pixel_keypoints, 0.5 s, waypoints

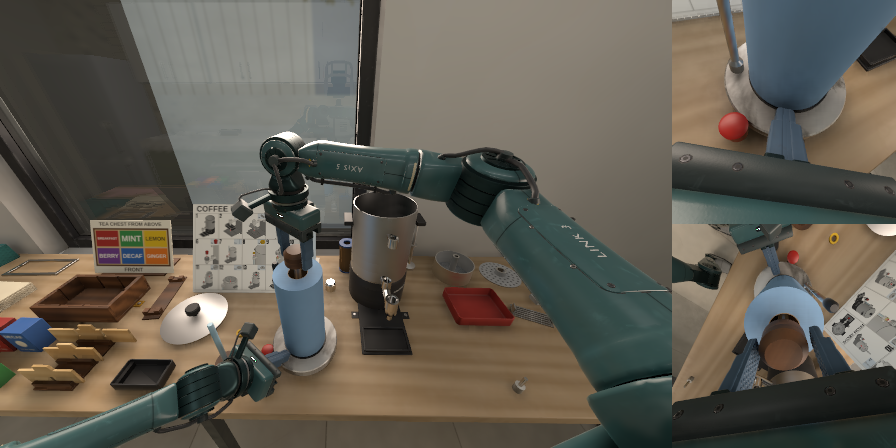R -83 67 466, 0 86 51, -75 -34 57, 58. L -128 324 549, 48 23 85, 79 31 -53, 0. Base. Camera 592, 0 -86 -50

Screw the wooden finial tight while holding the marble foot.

R454469505477541575440554429 L407723507451704502444695509 B500500500
